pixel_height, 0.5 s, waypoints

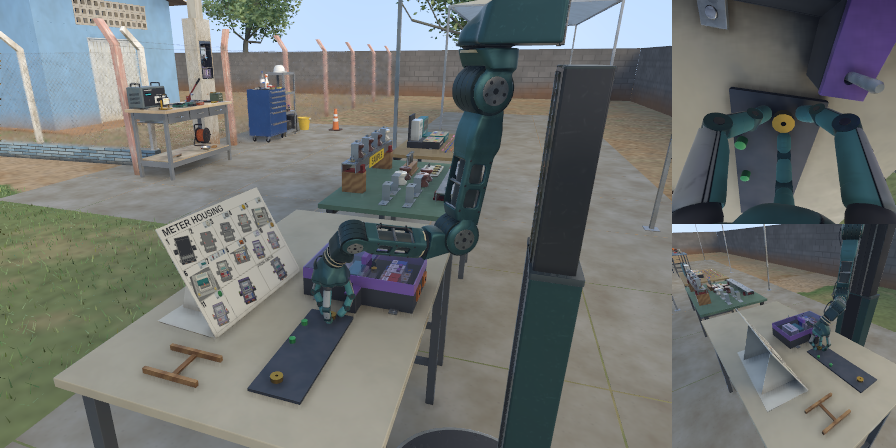R -15 621 1038, 0 100 0, 75 0 -67, 34, tips 0 -26 152, 22 12 153, -22 13 153. Base. Camera 646, 0 34 94, 100 0 0

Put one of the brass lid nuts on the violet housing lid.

R330312024500500500475t500508500i493496499m507496499 B500500500
